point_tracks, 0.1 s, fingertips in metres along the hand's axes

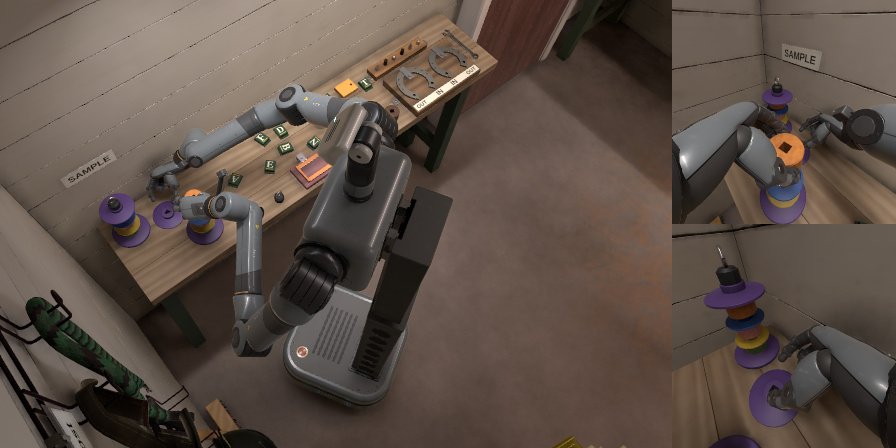R -549 -82 1806, -10 90 42, -97 -18 15, 29, tips 17 15 124, 26 78 125, 6 44 75, -13 40 66. L -417 -72 1664, -19 -17 97, 96 -22 15, 48, tips 17 -13 123, 26 -77 125, 6 -79 125, -14 -43 56. Base. Camera 1685, 4 -44 -90
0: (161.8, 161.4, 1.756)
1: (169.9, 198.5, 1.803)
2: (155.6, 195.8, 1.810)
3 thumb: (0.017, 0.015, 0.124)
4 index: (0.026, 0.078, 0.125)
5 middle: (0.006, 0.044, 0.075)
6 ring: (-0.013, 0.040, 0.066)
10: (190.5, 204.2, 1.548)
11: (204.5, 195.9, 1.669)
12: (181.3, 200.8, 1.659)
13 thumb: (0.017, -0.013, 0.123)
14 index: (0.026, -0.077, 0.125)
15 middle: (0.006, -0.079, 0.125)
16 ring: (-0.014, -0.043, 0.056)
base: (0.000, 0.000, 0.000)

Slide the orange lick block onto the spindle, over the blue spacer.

0: (161.9, 161.4, 1.756)
1: (169.9, 198.5, 1.802)
2: (155.7, 195.8, 1.810)
5 middle: (0.006, 0.044, 0.074)
10: (191.4, 206.4, 1.560)
11: (202.7, 198.6, 1.680)
12: (184.7, 202.4, 1.672)
13 thumb: (0.020, -0.036, 0.120)
14 index: (0.025, -0.066, 0.123)
15 middle: (0.006, -0.067, 0.122)
16 ring: (-0.013, -0.043, 0.056)
